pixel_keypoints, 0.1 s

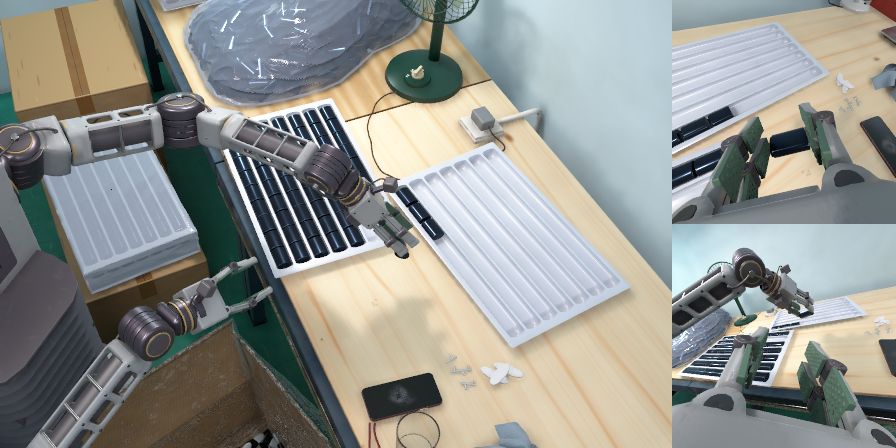R -160 107 1489, 72 -35 60, 47 88 -4, 50. L 138 25 1638, 67 57 48, 13 54 -83, 50. Camera 1432, 1 -64 -77

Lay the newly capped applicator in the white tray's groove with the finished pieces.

R365622500407558500424607500 L536485510584529518574501511
